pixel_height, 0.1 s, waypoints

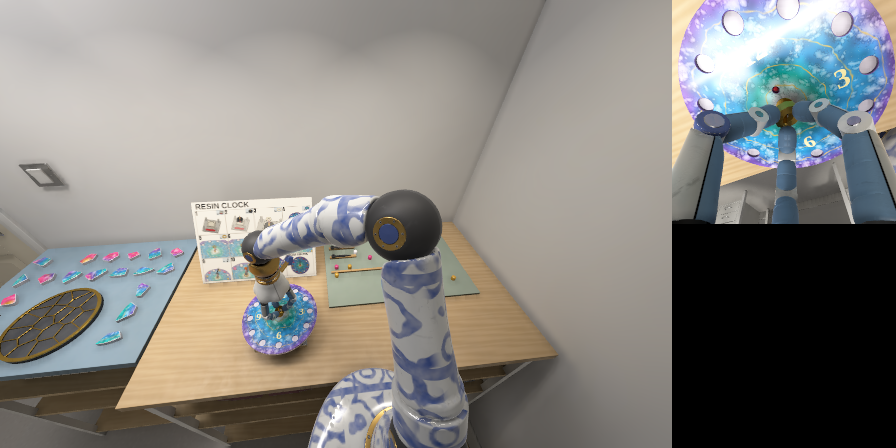R -169 604 348, 0 100 0, 62 0 -79, 15, tips 0 -13 144, 15 9 146, -12 11 145. Base. Camera 705, 0 64 77, 100 0 0

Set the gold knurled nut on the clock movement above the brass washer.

R277307097500500500486t500511494i482490488m515487490 B500500500
